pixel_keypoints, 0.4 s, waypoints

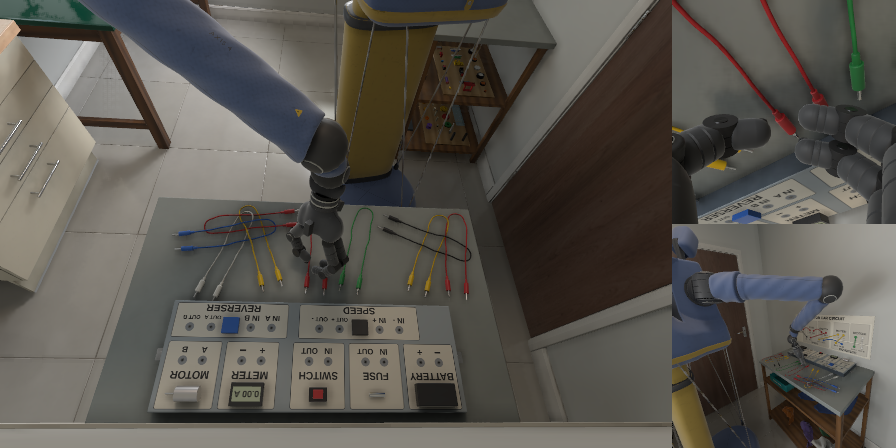R -56 99 815, -17 78 60, 80 47 -38, 20, tips 0 -22 158, 15 20 160, -15 20 160. Base. Camera 793, 8 -51 -86

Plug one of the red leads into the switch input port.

R474533515464582511473593515t500500500i500500500m500500500
